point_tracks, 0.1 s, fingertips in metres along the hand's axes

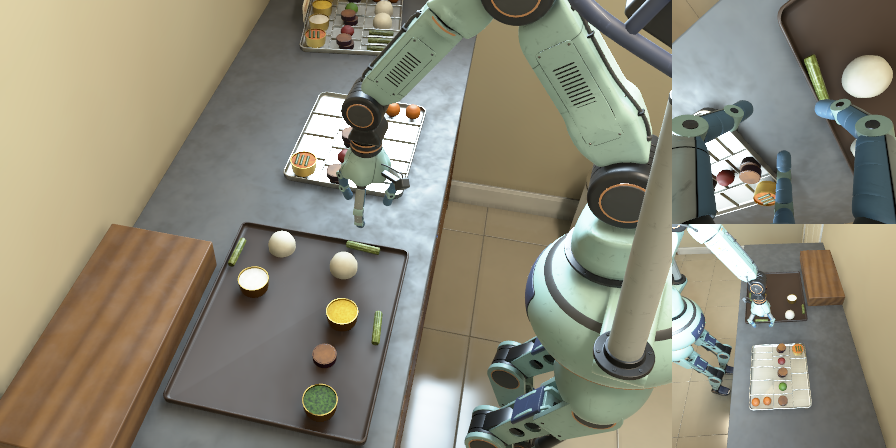R 58 -38 1394, 2 68 74, -96 22 -17, 74, tips 0 -45 146, 39 22 147, -39 22 147. Base. Camera 1067, -1 -68 -73
0: (365.1, 158.8, 1.306)
1: (386.8, 198.8, 1.402)
2: (341.7, 208.7, 1.386)
3 thumb: (0.000, -0.045, 0.146)
4 index: (0.039, 0.022, 0.147)
5 middle: (-0.039, 0.022, 0.147)
base: (0.000, 0.000, 0.000)

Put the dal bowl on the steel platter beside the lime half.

0: (360.0, 178.4, 1.270)
1: (382.6, 218.5, 1.365)
2: (336.2, 228.8, 1.349)
4 index: (0.040, 0.022, 0.147)
